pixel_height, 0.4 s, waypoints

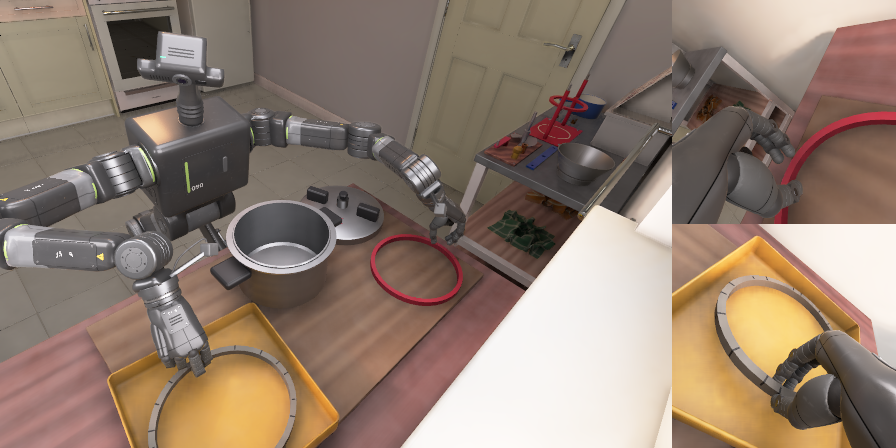R -198 665 368, 0 100 0, 62 0 -78, 5, tips 14 39 124, 23 58 125, 6 59 124, -10 43 56, -22 42 51. L 342 649 732, 0 100 0, -99 0 -14, 26, tips 15 -26 124, 23 -67 125, 6 -68 125, -10 -40 66, -21 -39 60. Base. Camera 720, 6 65 76, 100 -9 0

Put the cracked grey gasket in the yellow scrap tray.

R197362035500500500499t500500500i500501500m500500500r500499500l501499501 L441238072t500500500i500500500m500500500r500500500l501500500 B500500500
